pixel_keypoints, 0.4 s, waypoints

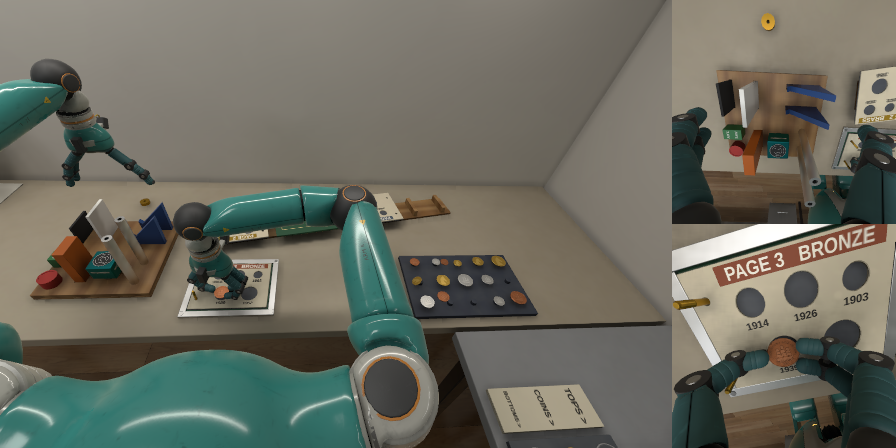R -274 165 729, -4 72 69, 99 11 -6, 26, tips 0 -23 130, 12 20 131, -12 20 131. L -545 -103 737, -6 73 68, 100 0 9, 126, tips 0 88 137, 12 -87 138, -12 -87 138. Base. Camera 651, 6 -73 -68

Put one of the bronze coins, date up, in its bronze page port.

R374555505379601504394604505 L252367500t500500499i500499499m500500501 B500500500
